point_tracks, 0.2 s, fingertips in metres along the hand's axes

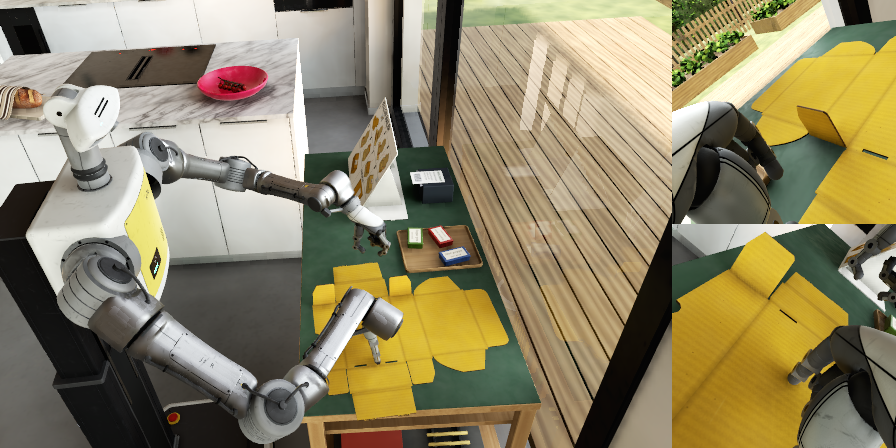R 92 311 1437, 6 78 63, -11 -62 78, 75, tips 8 -13 132, 16 110 135, 6 47 80, -11 44 72. L 107 89 1617, 9 88 47, -91 -12 40, 24, tips 15 -22 122, 17 -79 124, 7 -47 81, -11 -44 71. Base. Camera 1967, -5 -79 -61
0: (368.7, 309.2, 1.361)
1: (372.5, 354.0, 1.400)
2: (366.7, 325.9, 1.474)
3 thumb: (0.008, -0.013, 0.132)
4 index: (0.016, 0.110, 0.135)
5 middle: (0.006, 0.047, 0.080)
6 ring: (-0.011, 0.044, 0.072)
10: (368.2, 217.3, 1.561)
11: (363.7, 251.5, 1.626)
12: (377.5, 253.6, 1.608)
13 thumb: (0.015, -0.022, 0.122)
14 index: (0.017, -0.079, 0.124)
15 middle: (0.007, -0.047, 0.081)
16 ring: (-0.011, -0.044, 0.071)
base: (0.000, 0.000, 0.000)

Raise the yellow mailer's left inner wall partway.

0: (368.6, 312.7, 1.371)
1: (371.7, 355.4, 1.412)
2: (366.8, 331.9, 1.476)
3 thumb: (0.009, -0.005, 0.134)
4 index: (0.017, 0.099, 0.137)
5 middle: (0.006, 0.048, 0.081)
6 ring: (-0.011, 0.044, 0.071)
10: (357.3, 219.4, 1.601)
11: (353.4, 252.7, 1.666)
12: (366.7, 254.8, 1.648)
13 thumb: (0.016, -0.023, 0.122)
14 index: (0.017, -0.078, 0.124)
